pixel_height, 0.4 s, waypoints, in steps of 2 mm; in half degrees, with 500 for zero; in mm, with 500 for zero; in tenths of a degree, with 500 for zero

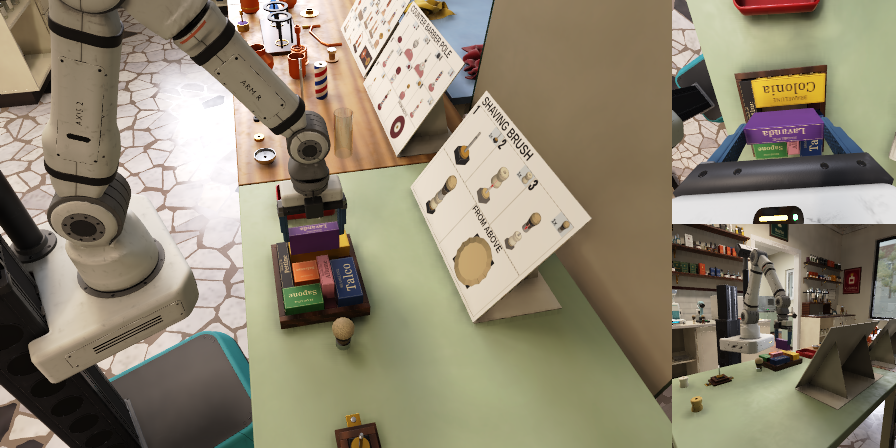R -51 675 654, 0 100 0, 98 0 18, 99. Base. Camera 1565, -1 71 71, 100 1 0

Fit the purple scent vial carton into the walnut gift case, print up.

R312232443500500500490 B500500500
